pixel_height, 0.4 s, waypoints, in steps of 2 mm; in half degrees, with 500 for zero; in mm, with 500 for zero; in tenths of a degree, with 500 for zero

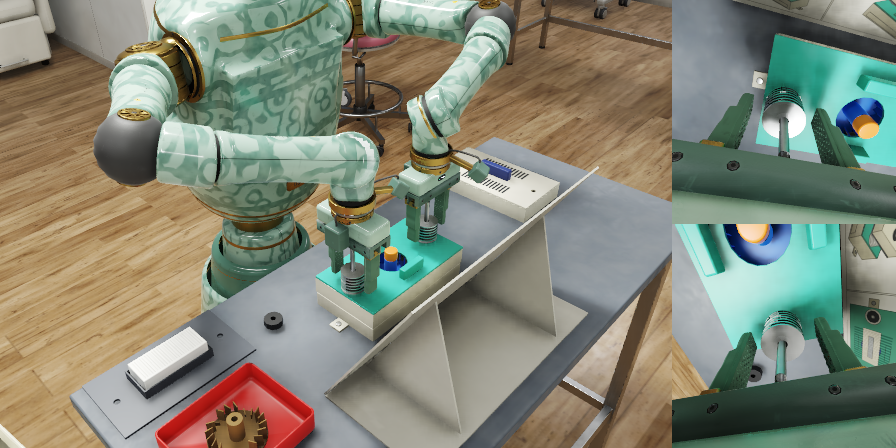R 10 644 765, 0 100 1, 71 0 -71, 62. L 141 645 895, 0 100 0, -71 0 -70, 62. Base. Camera 1536, -2 58 81, 100 3 0

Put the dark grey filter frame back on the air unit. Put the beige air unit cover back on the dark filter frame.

R352268451500500500500 L426219451500500500500 B500500500
